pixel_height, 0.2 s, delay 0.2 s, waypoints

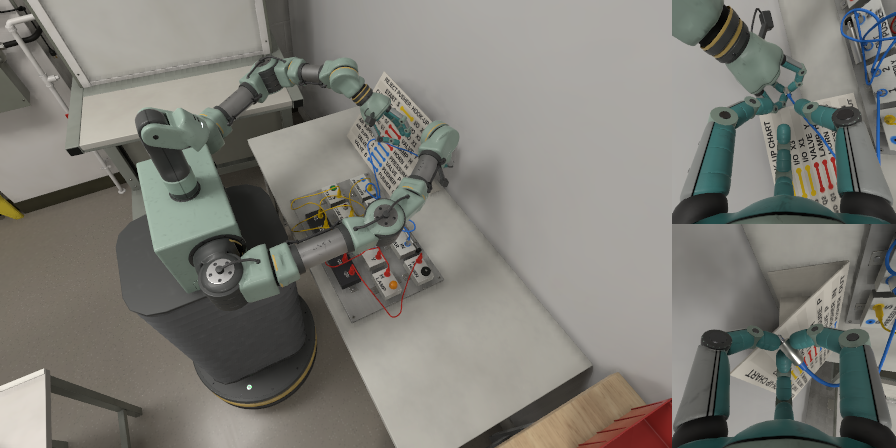R 306 837 818, 17 86 48, -95 2 30, 12, tips 0 -13 131, 14 7 131, -11 6 130. L 195 730 830, 73 61 -32, -67 52 -53, 29, tips 0 22 147, 20 -11 147, -20 -12 146. Base. Camera 1044, 0 82 57, 100 0 0

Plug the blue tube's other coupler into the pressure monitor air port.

R430163206500499501488t500502499i489494493m507502497 L415148254489500476501i500500500m500500500 B500500500
